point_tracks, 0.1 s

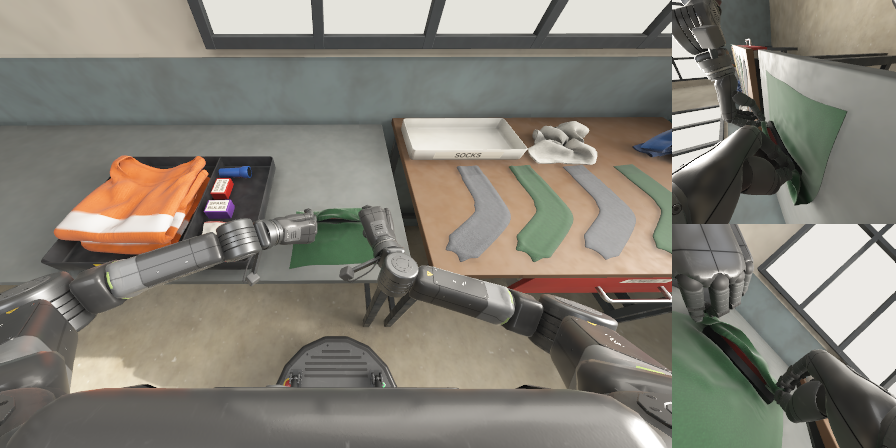R 85 -10 646, 0 -9 100, -24 -97 -8, 0, tips 18 46 122, 22 57 127, 8 53 126, -13 47 122, -27 49 110. L -89 2 635, 0 -30 96, -99 -13 -4, 0, tips 14 -45 124, 22 -53 126, 4 -43 123, -13 -46 122, -28 -49 109. Base. Head 0 52. Camera 560, 0 -57 -82
0: (371.3, 223.2, 0.526)
1: (365.4, 222.9, 0.647)
2: (363.8, 216.2, 0.645)
3: (0.018, 0.046, 0.122)
4: (0.022, 0.057, 0.127)
5: (0.008, 0.053, 0.126)
6: (-0.013, 0.047, 0.122)
7: (-0.027, 0.049, 0.110)
10: (296.8, 239.1, 0.521)
11: (300.2, 223.3, 0.635)
12: (307.2, 224.2, 0.636)
13: (0.014, -0.045, 0.124)
14: (0.022, -0.053, 0.126)
15: (0.004, -0.043, 0.123)
16: (-0.013, -0.046, 0.122)
17: (-0.028, -0.049, 0.109)
base: (0.000, 0.000, 0.000)
head: (0.002, 0.908)

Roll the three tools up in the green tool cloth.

3: (0.022, 0.081, 0.099)
4: (0.019, 0.028, 0.112)
5: (0.005, 0.040, 0.118)
7: (-0.028, 0.049, 0.110)
10: (295.8, 239.4, 0.521)
11: (299.4, 223.5, 0.635)
12: (306.4, 224.4, 0.636)
13: (0.022, -0.087, 0.096)
14: (0.018, -0.023, 0.111)
15: (0.005, -0.035, 0.117)
